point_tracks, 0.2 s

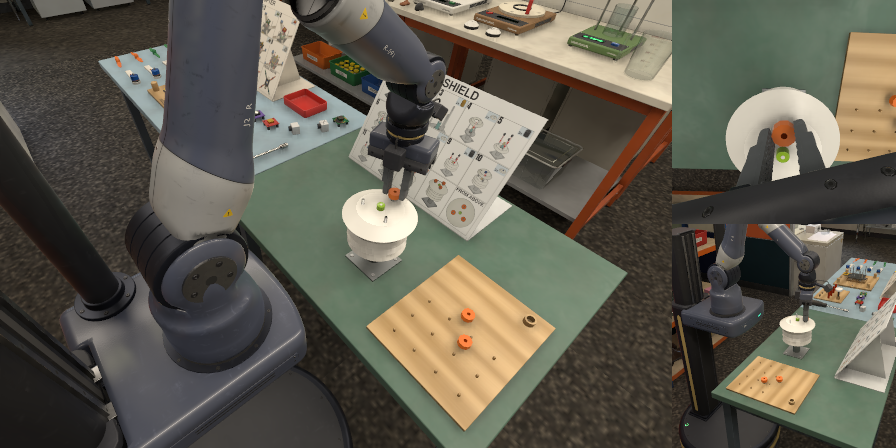R 114 -65 703, -1 69 72, 85 39 -36, 24. Base. Camera 644, 2 -69 -72
0: (403.9, 134.7, 0.616)
1: (384.3, 184.9, 0.711)
2: (404.9, 193.0, 0.695)
base: (0.000, 0.000, 0.000)

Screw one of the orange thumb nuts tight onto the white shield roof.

0: (404.0, 134.7, 0.617)
1: (380.9, 183.5, 0.714)
2: (408.6, 194.4, 0.693)
